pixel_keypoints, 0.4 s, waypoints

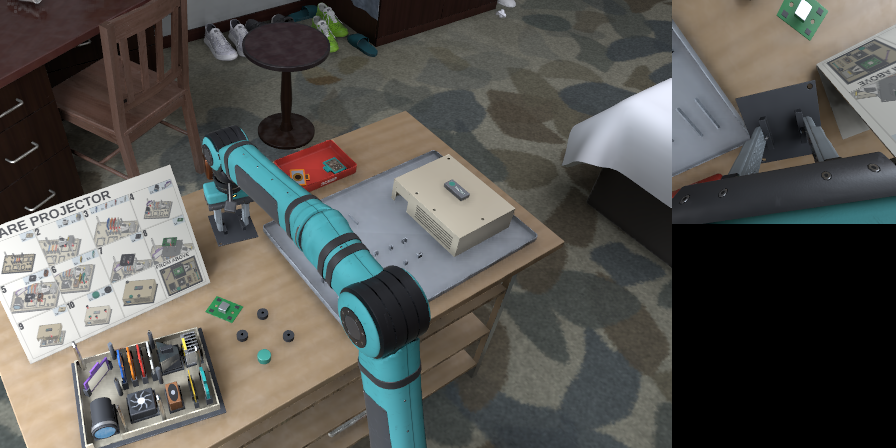R -244 -4 1508, -6 70 72, -93 22 -30, 51. Camera 1216, 6 -70 -72

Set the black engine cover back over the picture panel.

R395488428411540431385549433
